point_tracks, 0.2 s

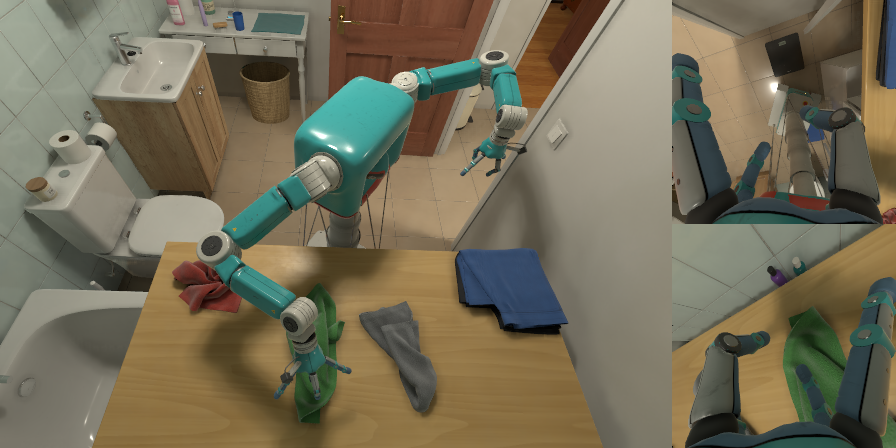R -55 418 838, 15 94 31, -28 -26 92, 45, tips 0 -29 123, 96 0 109, 0 29 124, -95 0 110. L 523 -202 1163, -4 57 82, 47 74 -49, 50, tips 0 32 123, 96 0 108, 0 -32 123, -96 0 108. Base. Camera 1881, 4 -57 -82
0: (305.3, 347.1, 0.801)
1: (316.5, 394.7, 0.808)
2: (310.9, 376.5, 0.868)
3: (0.000, -0.029, 0.123)
4: (0.096, 0.000, 0.109)
5: (0.000, 0.029, 0.124)
6: (-0.095, 0.000, 0.110)
10: (496.3, 140.5, 1.064)
11: (488.0, 173.0, 1.146)
12: (474.6, 160.1, 1.180)
13: (0.000, 0.032, 0.123)
14: (0.096, 0.000, 0.108)
15: (0.000, -0.032, 0.123)
16: (-0.096, 0.000, 0.108)
base: (0.000, 0.000, 0.000)

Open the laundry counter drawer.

0: (304.8, 345.3, 0.793)
1: (316.5, 393.0, 0.802)
2: (310.7, 374.6, 0.862)
3: (0.000, -0.030, 0.123)
6: (-0.097, 0.000, 0.108)
10: (496.2, 140.5, 1.064)
11: (488.0, 173.0, 1.146)
12: (474.6, 160.2, 1.180)
14: (0.096, 0.000, 0.109)
